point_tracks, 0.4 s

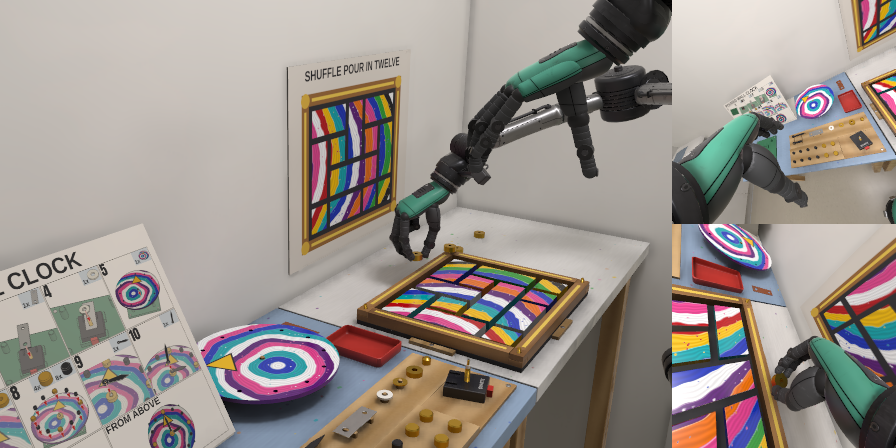R 155 54 1430, 0 95 31, -97 7 -23, 17, tips 15 29 125, 24 59 126, 6 62 126, -10 42 57, -22 41 51. L 214 -66 801, -1 95 31, 96 10 -26, 96, tips 15 12 123, 21 -106 124, 4 -106 125, -13 -107 122, -28 -104 102. Base. Camera 574, 1 -95 -32
0: (417.4, 191.3, 1.393)
1: (423.9, 250.2, 1.434)
2: (406.0, 251.7, 1.426)
3: (0.015, 0.029, 0.125)
4: (0.024, 0.059, 0.126)
5: (0.006, 0.062, 0.126)
6: (-0.010, 0.042, 0.057)
7: (-0.022, 0.041, 0.051)
10: (543.4, 49.0, 0.764)
11: (588.2, 166.2, 0.786)
12: (478.3, 157.8, 0.817)
13: (0.015, 0.012, 0.123)
14: (0.021, -0.106, 0.124)
15: (0.004, -0.106, 0.125)
16: (-0.013, -0.107, 0.122)
17: (-0.028, -0.104, 0.102)
base: (0.000, 0.000, 0.000)

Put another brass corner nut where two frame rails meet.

0: (386.0, 207.9, 1.287)
1: (388.9, 271.1, 1.328)
2: (378.2, 272.6, 1.320)
3: (0.016, 0.052, 0.117)
4: (0.022, 0.049, 0.122)
5: (0.005, 0.049, 0.120)
6: (-0.010, 0.043, 0.056)
7: (-0.022, 0.042, 0.051)
10: (543.7, 48.8, 0.763)
11: (588.4, 166.1, 0.786)
12: (478.5, 157.7, 0.816)
